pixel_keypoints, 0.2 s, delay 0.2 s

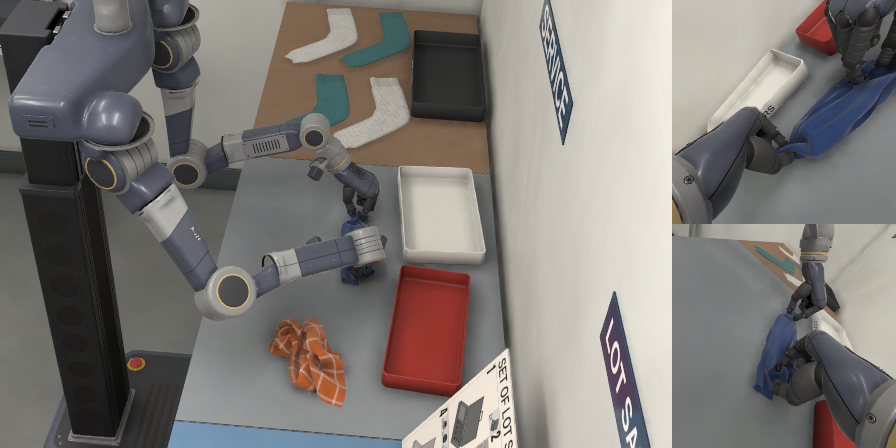R 48 94 2038, -2 66 75, 10 -75 66, 14, tips 15 29 123, 15 71 125, 6 44 66, -10 42 59, -22 41 54. L 55 -16 2176, -2 77 63, -97 -17 17, 0, tips 15 -36 125, 17 -51 125, 6 -45 63, -10 -43 56, -22 -42 51. Base. Camera 2175, 4 -77 -63

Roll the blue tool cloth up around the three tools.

R522521494520574501521558498t500502500i501495499m500500500r500500500l500500500 L525426500t503479493i504520491m500500500r500500500l500500500 B500500500
